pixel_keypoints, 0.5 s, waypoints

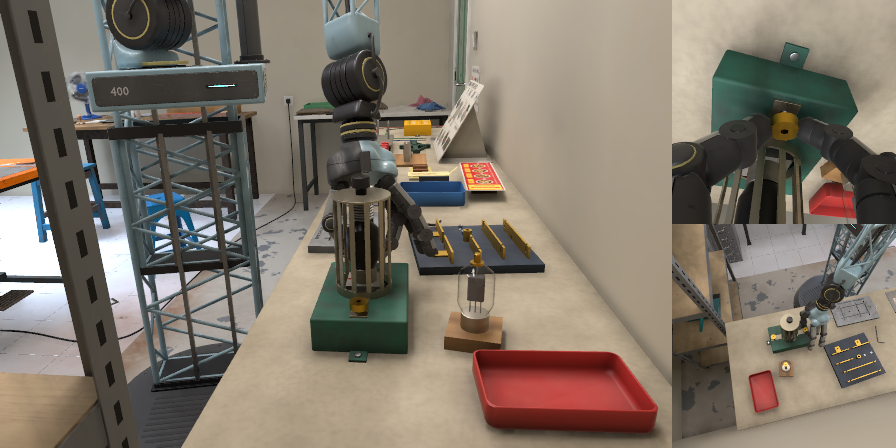R 52 41 831, 8 100 -1, 99 -8 7, 18, tips 0 -21 175, 30 99 174, 0 20 178, -30 96 176. Base. Camera 380, -5 -95 -31

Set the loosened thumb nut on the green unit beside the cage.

R517424495524535494537531501t500517493i500496502m500472488r500498500 B500500500
